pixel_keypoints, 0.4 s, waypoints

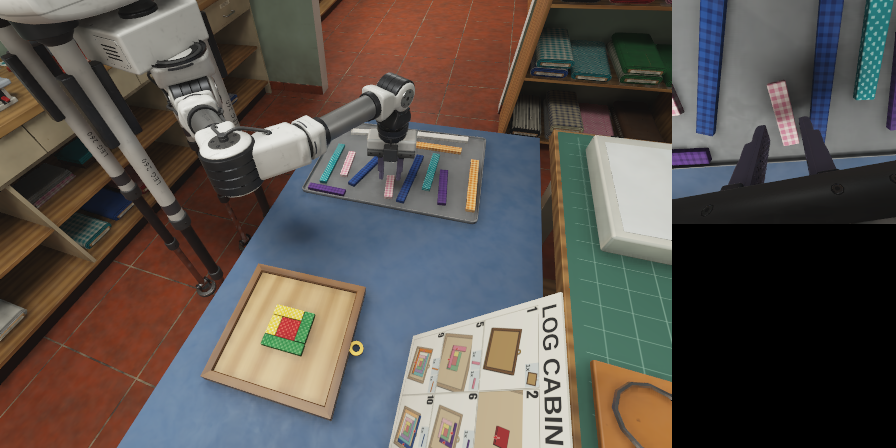R 139 -129 852, 8 64 77, 98 9 -18, 32. Base. Camera 638, -9 -64 -77

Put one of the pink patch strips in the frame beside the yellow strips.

R555383533
